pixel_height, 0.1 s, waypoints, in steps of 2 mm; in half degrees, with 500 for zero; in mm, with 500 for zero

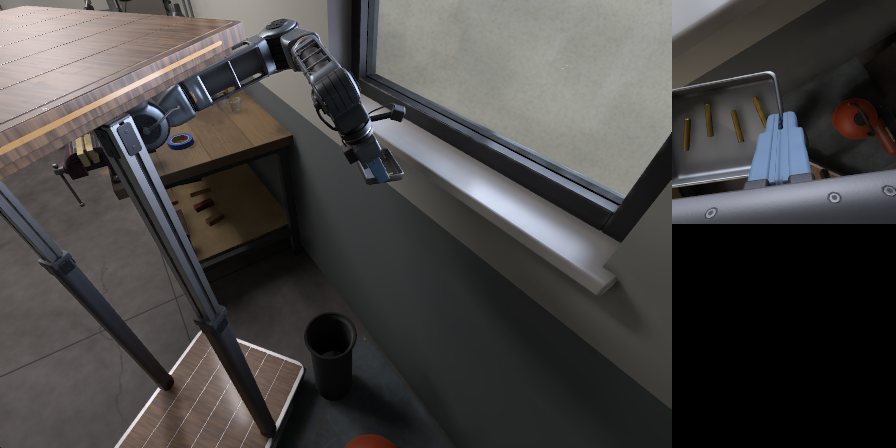R 92 456 645, 43 90 9, 21 0 -98, 2. Camera 1669, -2 68 73, 100 2 0

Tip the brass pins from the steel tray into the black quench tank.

R360198582501508501498
